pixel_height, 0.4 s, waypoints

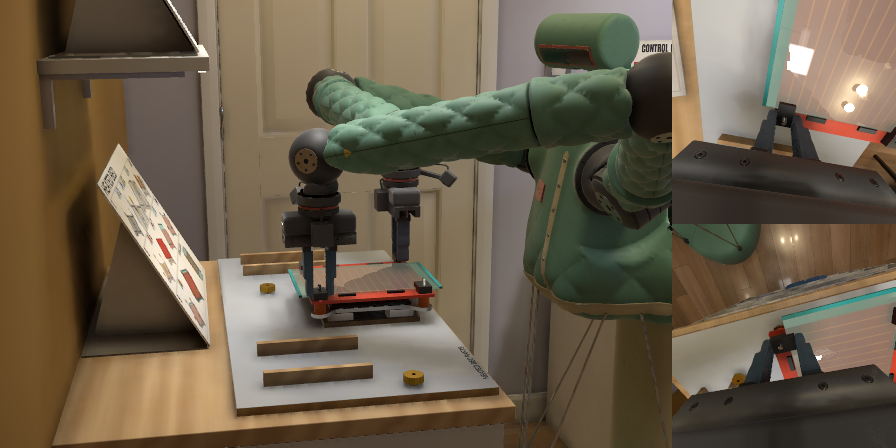R 110 416 1530, 0 100 0, 14 0 -99, 31. L -31 421 1337, 0 100 0, 99 0 17, 21. Base. Camera 501, 0 23 97, 100 1 0

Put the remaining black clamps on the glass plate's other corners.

R399252081501500500470 L319287079500500500479
